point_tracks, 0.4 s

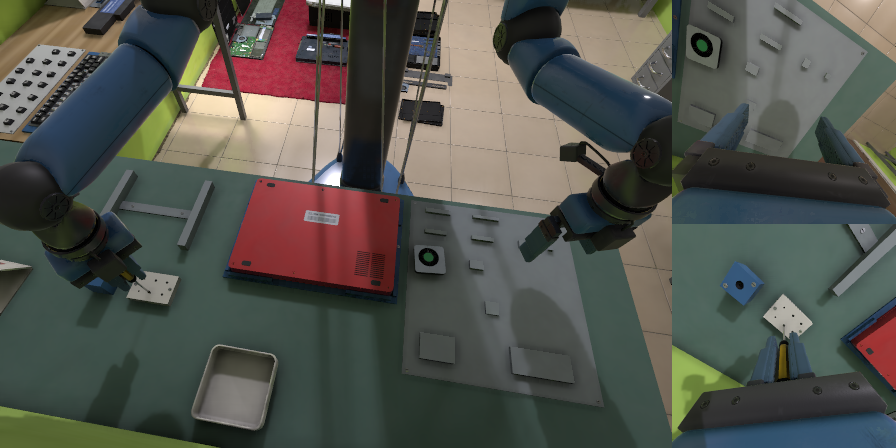R -337 85 575, -2 51 86, 71 -60 37, 18. L 357 37 565, -2 52 86, 99 -11 9, 94. Base. Camera 633, 2 -52 -86
0: (84.7, 240.3, 0.472)
1: (117.1, 282.7, 0.568)
2: (138.6, 267.6, 0.582)
10: (609.4, 204.2, 0.463)
11: (591.2, 242.1, 0.570)
12: (524.7, 250.7, 0.560)
base: (0.000, 0.000, 0.000)

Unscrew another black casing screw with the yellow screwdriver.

0: (86.0, 241.4, 0.475)
1: (123.1, 279.9, 0.574)
2: (134.5, 271.9, 0.581)
10: (609.5, 204.1, 0.463)
11: (591.2, 242.0, 0.571)
12: (524.8, 250.5, 0.560)
